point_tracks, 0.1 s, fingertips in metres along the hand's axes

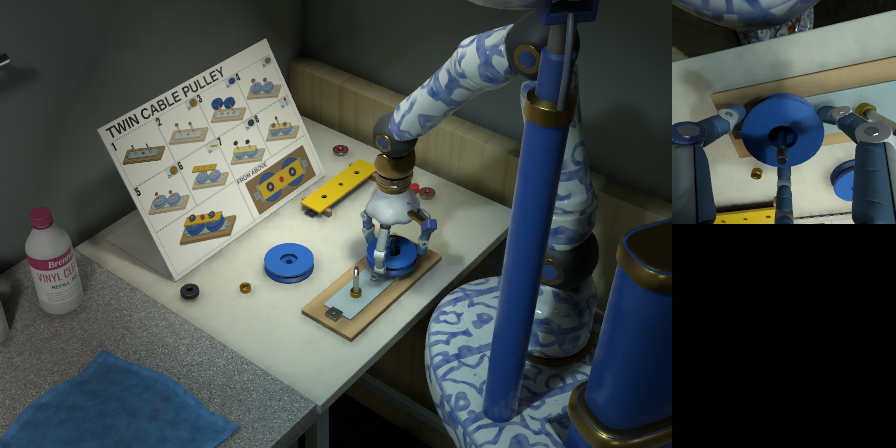R 97 50 1665, 0 78 63, -99 11 -13, 89, tips 0 -56 147, 44 25 147, -43 25 147. Base. Camera 1130, 0 -78 -63
0: (391.9, 197.5, 1.589)
1: (419.2, 247.7, 1.672)
2: (359.7, 254.6, 1.657)
3 thumb: (0.000, -0.056, 0.147)
4 index: (0.044, 0.025, 0.147)
5 middle: (-0.043, 0.025, 0.147)
base: (0.000, 0.000, 0.000)

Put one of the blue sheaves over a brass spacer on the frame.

0: (392.1, 192.5, 1.583)
1: (425.7, 242.4, 1.666)
2: (353.4, 250.7, 1.649)
3 thumb: (0.000, -0.064, 0.147)
4 index: (0.055, 0.031, 0.147)
5 middle: (-0.054, 0.031, 0.147)
